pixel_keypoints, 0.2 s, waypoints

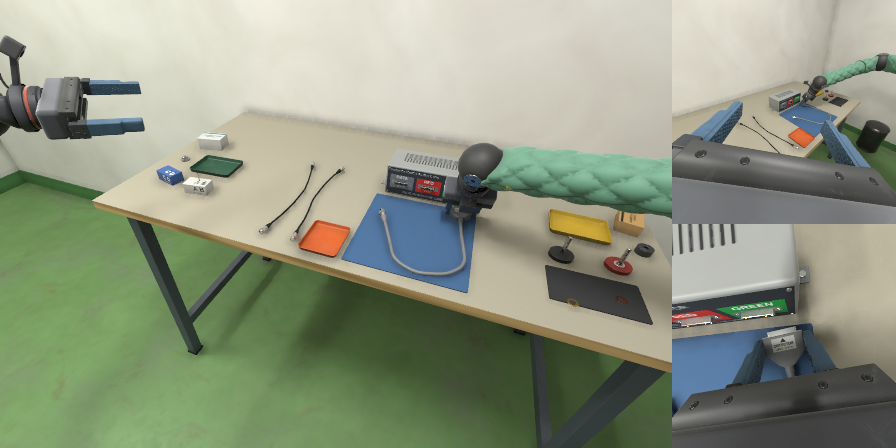R 320 -34 873, 14 40 90, 96 16 -22, 52. L -341 -200 575, 91 -17 39, 38 72 -58, 110. Camera 525, 0 -79 -61

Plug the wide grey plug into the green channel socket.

R633443499611475498636480500 L211326500300353500297294500
